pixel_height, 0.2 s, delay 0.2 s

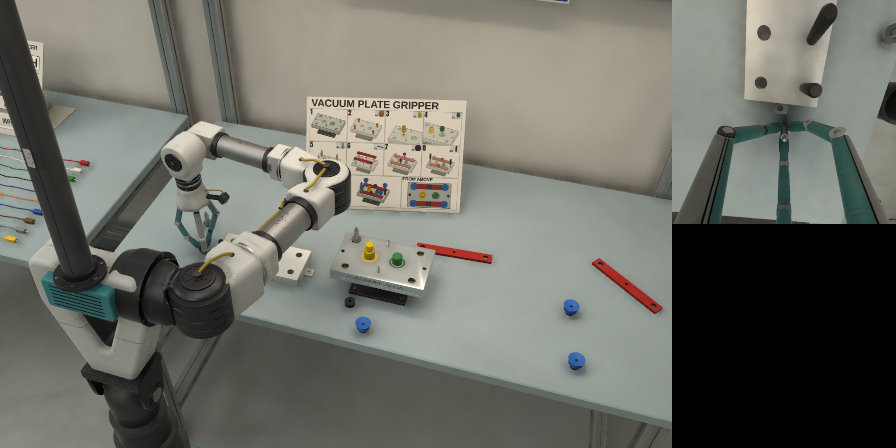R -368 1218 1230, 0 100 0, -66 0 -75, 10, tips 0 -10 200, 10 6 200, -11 6 199. Base. Camera 1246, -2 68 73, 100 2 0

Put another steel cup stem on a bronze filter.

R202234065500500500490t500508496i486492494m512493495 B500500500
